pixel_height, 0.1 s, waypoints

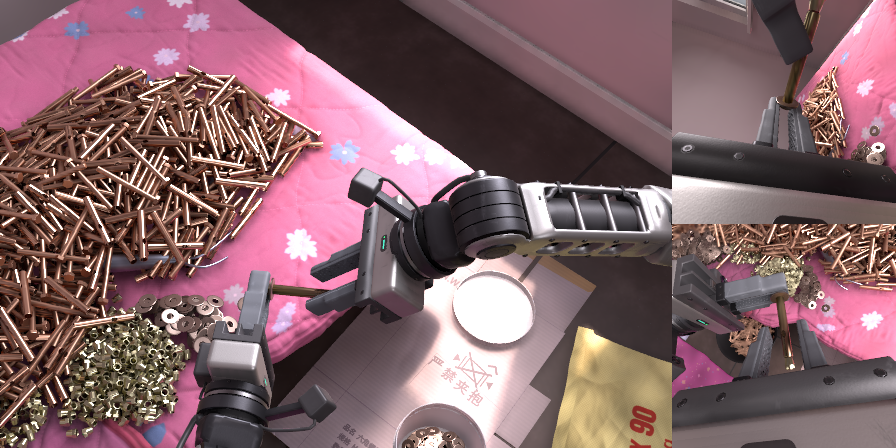R 10 735 412, -69 72 5, 11 4 99, 30. L -55 750 420, 12 4 99, 7 100 -5, 12. Camera 972, 3 83 56, 100 -3 0

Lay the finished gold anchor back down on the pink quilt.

R320285234504503501500 L261279228506503511488
